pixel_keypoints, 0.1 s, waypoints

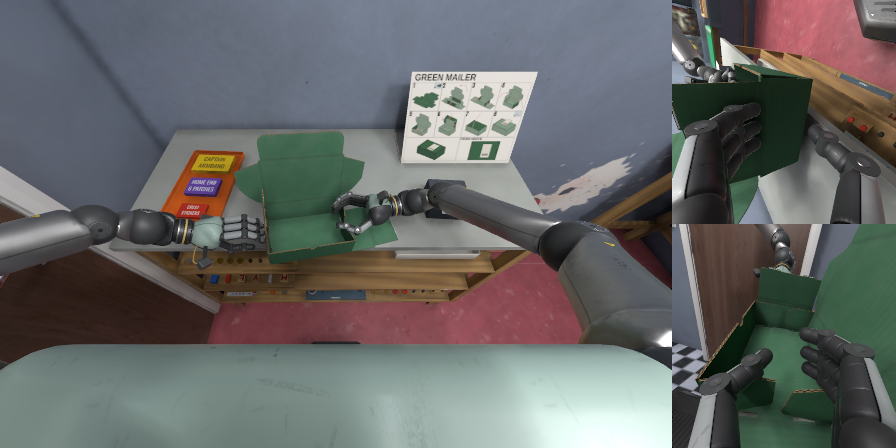R 10 -19 678, -98 20 -6, -21 -93 29, 31, tips 0 -22 144, 23 26 146, 0 27 146, -23 28 146. L -223 43 639, 80 16 58, -56 56 61, 55, tips 0 38 145, 23 -35 146, 0 -35 147, -23 -35 146. Base. Head 0 57. Camera 1467, 0 -54 -84

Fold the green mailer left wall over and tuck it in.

R543480508504507506501478510t500496501i500500500m500499500r500499500 L372515516418530502425513512t500488498i500505499m500505499r500505499 B500500500 E501500
